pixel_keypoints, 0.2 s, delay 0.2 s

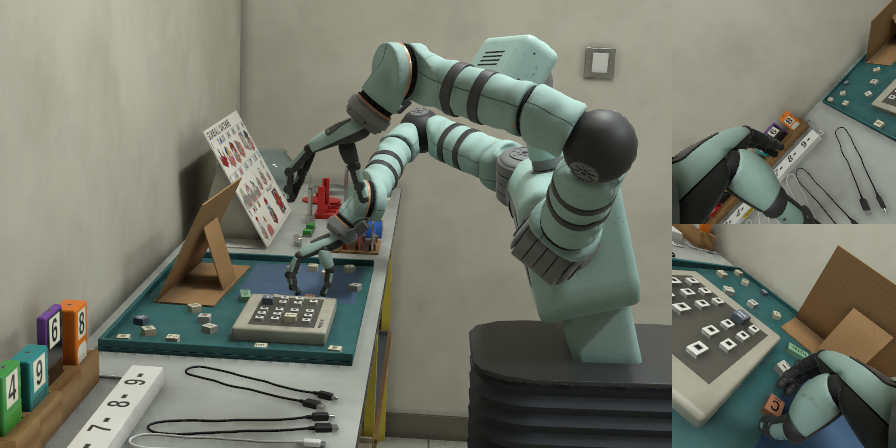R -48 126 2122, -5 100 1, -100 -5 8, 36, tips 13 15 104, 18 63 105, 3 64 105. L -11 -41 1565, -3 98 22, 100 5 -8, 81, tips 13 10 103, 18 -89 104, 3 -90 105. Base. Camera 616, 3 -98 -22

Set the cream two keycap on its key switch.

R477496499490593499458589499t500500500i500500500m500500500 L493328500 B500500500
